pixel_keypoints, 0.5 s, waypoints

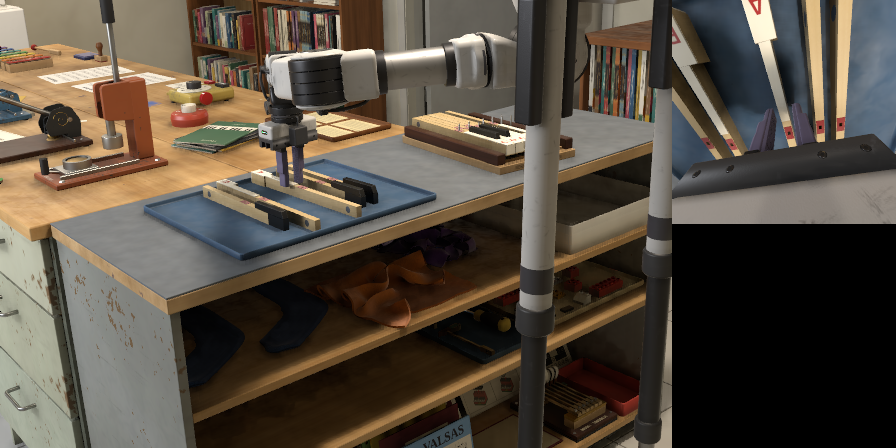R -90 -91 1849, 5 94 34, 77 -25 58, 24. Camera 573, -5 -94 -34

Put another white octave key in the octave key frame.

R452349501451437505460433497
